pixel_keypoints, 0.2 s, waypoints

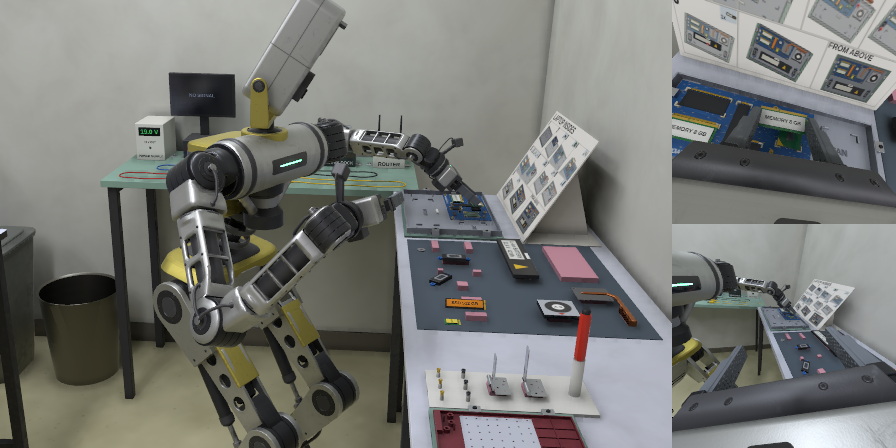R 64 -36 1370, 37 -21 90, 88 -22 -42, 110. L 374 -73 1969, 76 62 21, 0 32 -95, 62. Base. Camera 1415, 2 -95 -32

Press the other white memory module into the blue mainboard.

R510490500 L603409526637456527632444522 B500500500
